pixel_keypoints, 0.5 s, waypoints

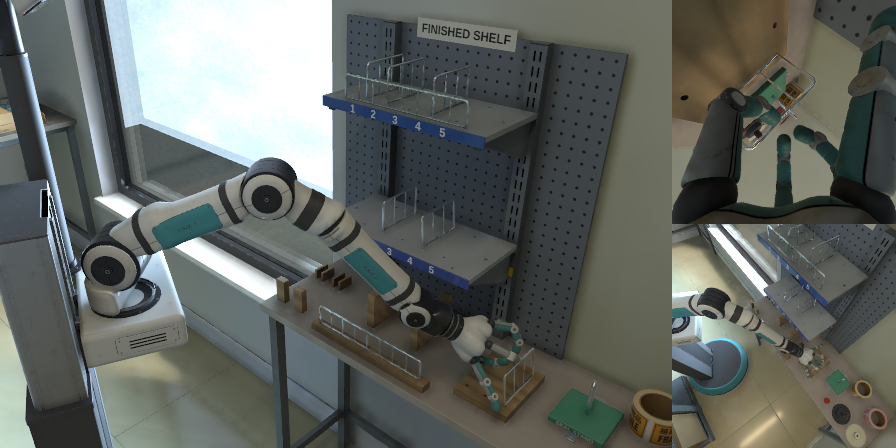R 390 296 1335, 87 47 16, 42 -54 -73, 23, tips 0 -20 133, 111 -36 131, 12 16 133, -12 16 133, -107 -35 134. Base. Camera 988, 0 -89 -46

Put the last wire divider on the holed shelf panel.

R637668508675709510689697506t500501500i502499498m500500499r500500500l495498496
